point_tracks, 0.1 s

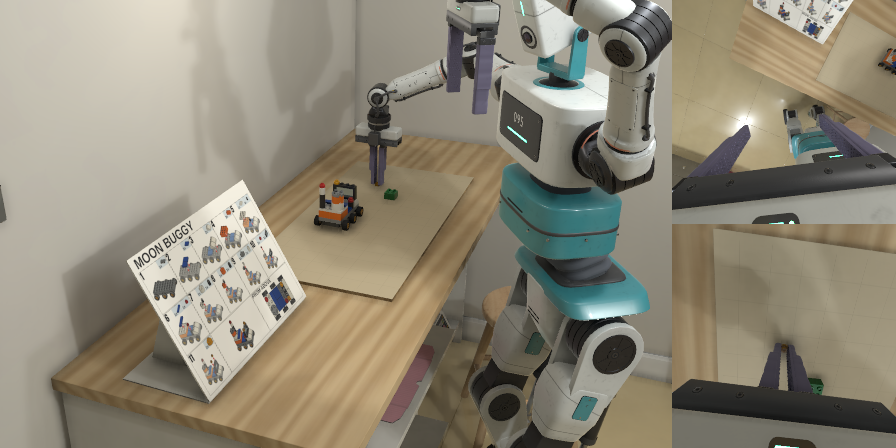R 124 -132 2416, 0 91 42, 92 17 -36, 11. L 229 -226 1424, 0 91 42, -19 -41 89, 128. Base. Camera 923, 0 -91 -42
0: (377.4, 140.6, 2.365)
1: (371.5, 178.1, 2.421)
2: (381.4, 179.6, 2.410)
10: (469.9, 25.8, 1.374)
11: (451.7, 83.7, 1.490)
12: (479.8, 106.6, 1.358)
base: (0.000, 0.000, 0.000)

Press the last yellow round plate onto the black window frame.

0: (377.5, 141.4, 2.366)
1: (372.0, 178.9, 2.422)
2: (380.9, 180.3, 2.411)
10: (470.0, 25.8, 1.374)
11: (451.7, 83.7, 1.490)
12: (479.8, 106.6, 1.358)
